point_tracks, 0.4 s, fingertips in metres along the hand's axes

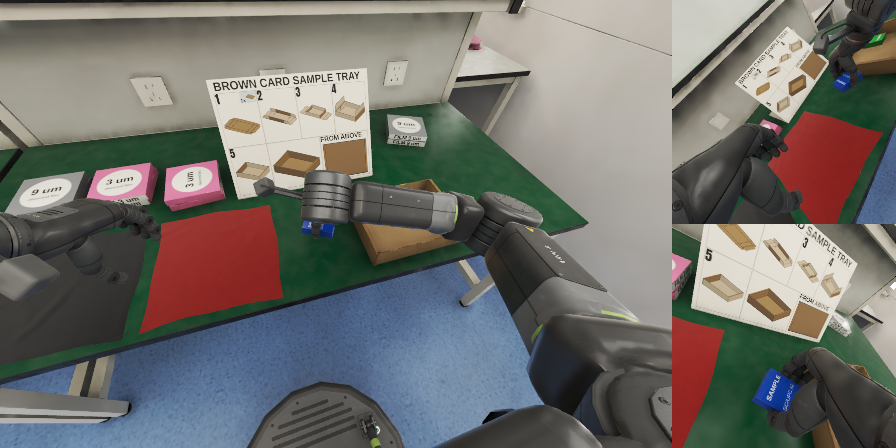R -39 -3 578, -14 60 78, 17 -77 62, 45, tips 15 16 125, 21 76 126, 4 76 125, -13 76 121, -28 71 109. L -308 46 384, -3 54 84, -20 82 -54, 59, tips 15 -10 124, 21 -84 125, 4 -84 125, -13 -84 121, -28 -87 109. Base. Head -17 43. Camera 535, 5 -62 -78
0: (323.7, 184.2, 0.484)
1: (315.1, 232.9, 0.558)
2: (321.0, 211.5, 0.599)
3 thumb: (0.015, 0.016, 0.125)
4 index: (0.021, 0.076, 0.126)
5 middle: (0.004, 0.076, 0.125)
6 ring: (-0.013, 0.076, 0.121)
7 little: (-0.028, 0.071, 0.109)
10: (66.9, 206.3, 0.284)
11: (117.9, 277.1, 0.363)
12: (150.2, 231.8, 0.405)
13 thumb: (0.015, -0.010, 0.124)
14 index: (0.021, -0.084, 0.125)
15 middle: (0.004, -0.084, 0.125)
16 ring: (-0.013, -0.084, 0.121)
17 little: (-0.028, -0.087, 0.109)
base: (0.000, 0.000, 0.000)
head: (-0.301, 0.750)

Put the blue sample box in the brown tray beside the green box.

0: (342.0, 176.0, 0.480)
1: (334.0, 224.8, 0.557)
2: (332.3, 208.1, 0.587)
3 thumb: (0.015, 0.031, 0.123)
4 index: (0.021, 0.067, 0.124)
5 middle: (0.004, 0.071, 0.124)
6 ring: (-0.013, 0.074, 0.121)
10: (67.2, 206.3, 0.284)
11: (118.0, 277.2, 0.363)
12: (150.5, 231.7, 0.405)
16 ring: (-0.012, -0.084, 0.121)
17 little: (-0.028, -0.086, 0.109)
head: (-0.303, 0.750)
